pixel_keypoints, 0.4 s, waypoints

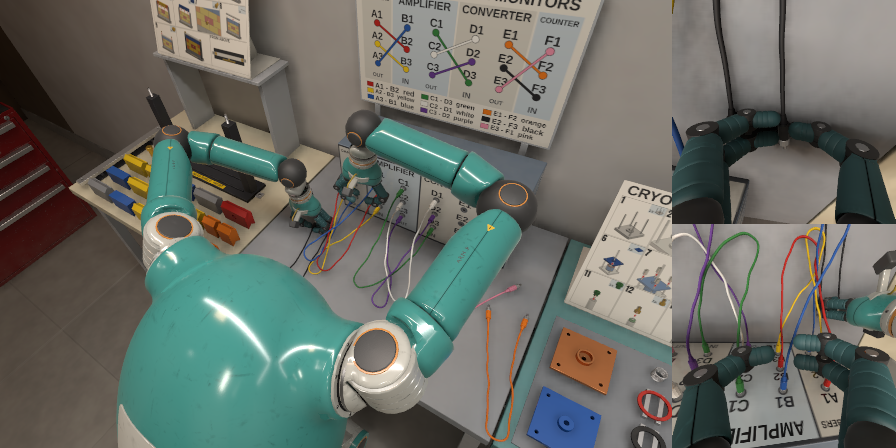R 61 -57 975, 3 54 84, -90 -34 25, 18, tips 0 -18 130, 12 17 131, -12 17 130. L -63 12 1173, 19 58 79, -91 -20 37, 8, tips 0 13 129, 12 -12 130, -12 -12 131. Base. Camera 868, -10 -67 -74

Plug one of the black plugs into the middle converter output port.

R525415501t500499501i500500500m500500500 L467465498474503497481505500t500492495i500507497m500508496 B500500500
